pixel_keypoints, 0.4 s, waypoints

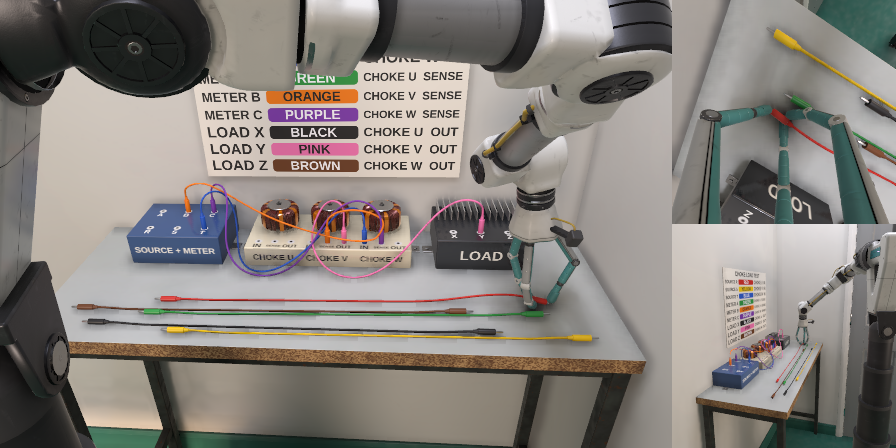R 367 139 950, 17 86 48, -98 12 14, 20, tips 0 -28 199, 9 5 199, -10 5 199. Base. Camera 616, -3 -87 -50

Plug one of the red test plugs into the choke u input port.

R681533504708605496683614502t500498502i502501502m500502502 B500500500
